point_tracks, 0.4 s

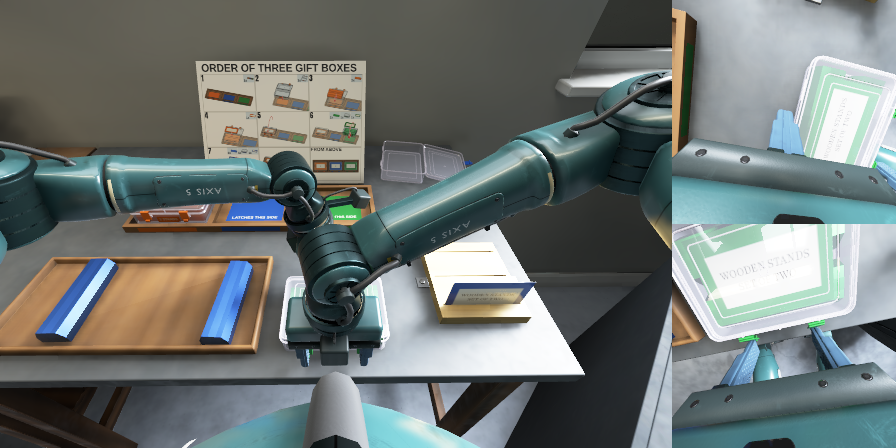R -2 191 433, 0 73 68, 100 -1 1, 74. L -6 83 550, 27 70 66, 2 69 -73, 0. Base. Head 0 43. Camera 475, 0 -73 -68
0: (333.0, 311.1, 0.351)
1: (300.9, 355.7, 0.433)
2: (365.9, 354.7, 0.434)
10: (310.6, 222.6, 0.470)
11: (332.0, 272.5, 0.543)
12: (332.0, 263.9, 0.557)
base: (0.000, 0.000, 0.000)
head: (-0.001, 0.750)

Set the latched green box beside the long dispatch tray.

0: (333.1, 308.5, 0.361)
1: (301.6, 352.5, 0.442)
2: (365.2, 351.5, 0.444)
10: (310.6, 229.7, 0.467)
11: (332.1, 279.2, 0.540)
12: (332.0, 270.3, 0.554)
